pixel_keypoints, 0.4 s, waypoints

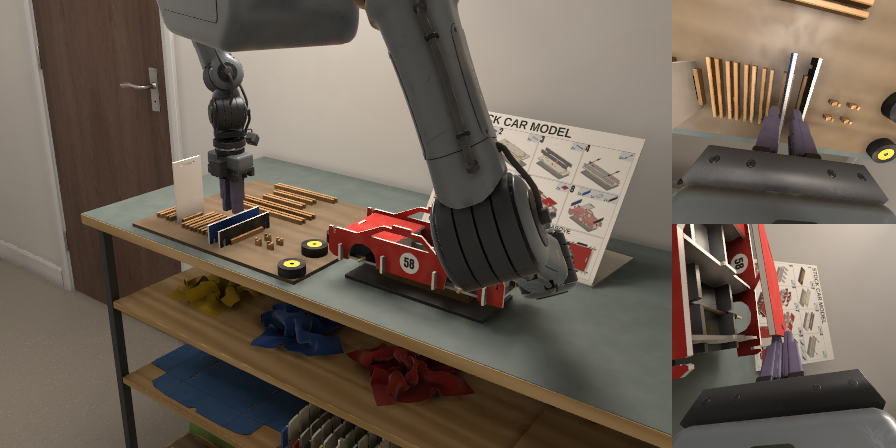R 313 13 1202, 12 -23 97, 9 -97 -24, 4. L -227 -40 1561, 0 93 37, 79 22 -58, 18. Base. Camera 610, 0 -93 -37

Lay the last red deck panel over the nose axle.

R695560507683539506685523508 L394393500 B500500500
